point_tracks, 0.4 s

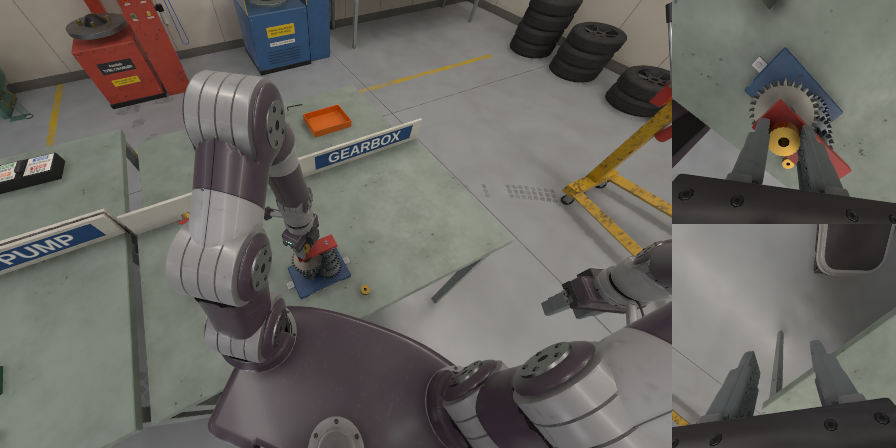R 493 185 568, 1 55 83, -99 -8 6, 54. L -89 69 744, 0 56 83, 49 -73 49, 31. Base. Camera 1686, 0 -55 -83
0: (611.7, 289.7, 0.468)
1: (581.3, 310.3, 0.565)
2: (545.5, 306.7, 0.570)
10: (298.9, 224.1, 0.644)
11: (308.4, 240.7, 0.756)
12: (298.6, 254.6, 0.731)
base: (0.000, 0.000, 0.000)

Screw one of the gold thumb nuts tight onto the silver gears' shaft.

0: (611.7, 289.6, 0.468)
1: (581.3, 310.2, 0.566)
2: (545.5, 306.7, 0.570)
10: (299.2, 224.1, 0.645)
11: (307.6, 247.1, 0.745)
12: (300.0, 248.2, 0.743)
